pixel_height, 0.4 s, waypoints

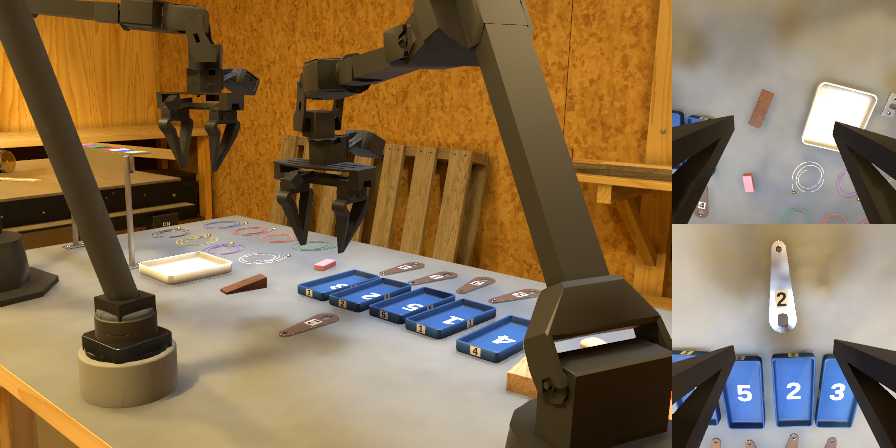R -16 208 902, 2 100 2, -76 0 65, 66. L -203 119 1031, -1 100 -3, -81 1 59, 66. Camera 321, 0 20 98, 100 0 0

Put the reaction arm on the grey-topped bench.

R322236117501501501499 L199161202501501500500
